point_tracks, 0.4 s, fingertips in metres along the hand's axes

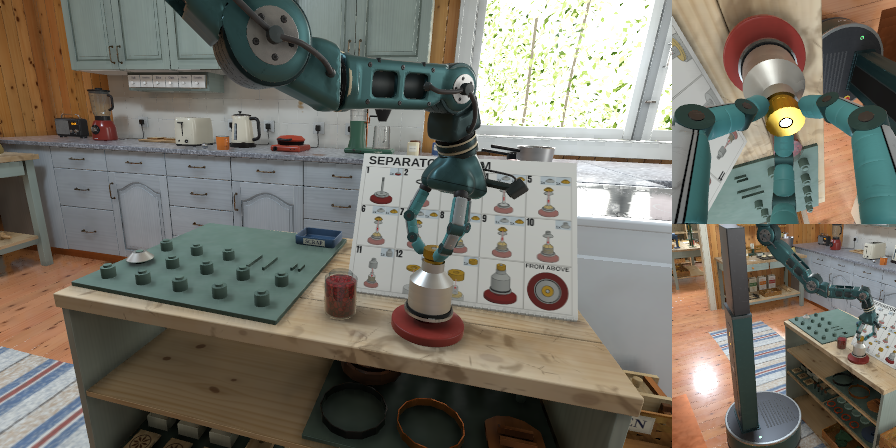R 158 40 592, -23 96 14, -80 -10 -59, 28, tips 0 -23 152, 20 11 152, -18 10 152. Base. Camera 340, 3 -96 -28
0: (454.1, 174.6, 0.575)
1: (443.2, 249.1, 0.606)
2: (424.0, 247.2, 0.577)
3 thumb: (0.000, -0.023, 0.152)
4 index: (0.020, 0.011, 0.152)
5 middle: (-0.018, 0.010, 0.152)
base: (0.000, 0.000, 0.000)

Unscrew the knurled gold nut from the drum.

0: (450.5, 173.4, 0.579)
1: (437.9, 247.5, 0.603)
2: (428.6, 247.4, 0.580)
3 thumb: (0.000, 0.004, 0.137)
4 index: (-0.013, -0.008, 0.128)
5 middle: (0.015, -0.009, 0.127)
